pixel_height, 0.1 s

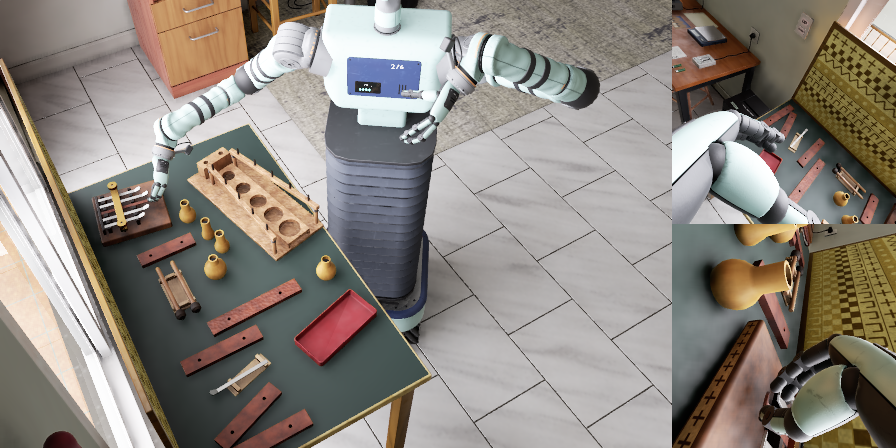R -546 1477 1294, -51 84 -21, 20 -12 -97, 15, tips 13 27 104, 17 53 104, 3 55 105. L 133 951 1045, -83 49 25, 4 -41 91, 81, tips 13 10 103, 18 -89 104, 3 -89 105. Base. Camera 1535, -1 78 62, 100 1 0

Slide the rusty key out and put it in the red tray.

R152196051499500501505t500497501i500503501m500501501 L405115584500500500500 B500500500
